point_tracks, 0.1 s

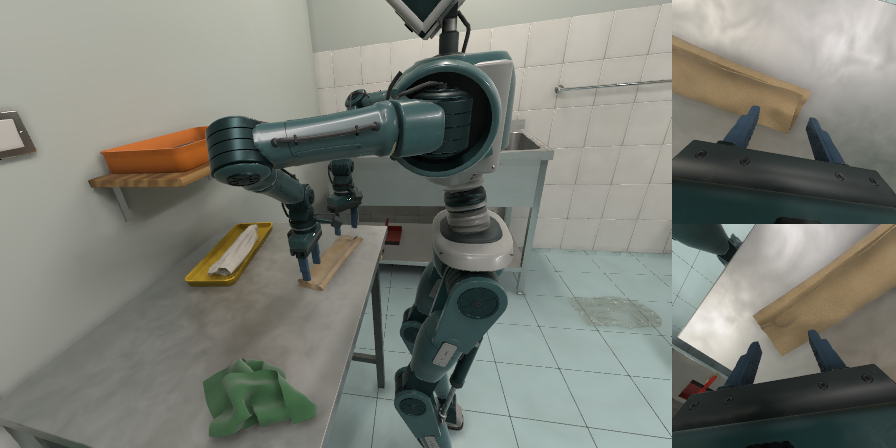R 34 13 1046, 8 92 39, -74 31 -60, 66. L -66 118 847, 12 88 46, -28 47 -84, 66. Base. Camera 1330, -10 -90 -42
0: (342.8, 192.6, 0.999)
1: (354.2, 222.9, 1.071)
2: (335.7, 231.1, 1.020)
10: (303.5, 227.9, 0.792)
11: (305.0, 276.4, 0.811)
12: (316.0, 257.7, 0.883)
base: (0.000, 0.000, 0.000)

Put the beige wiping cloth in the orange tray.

0: (343.7, 193.3, 0.999)
1: (353.4, 223.4, 1.075)
2: (337.8, 232.3, 1.015)
10: (304.1, 228.2, 0.793)
11: (304.7, 276.5, 0.813)
12: (317.4, 258.0, 0.883)
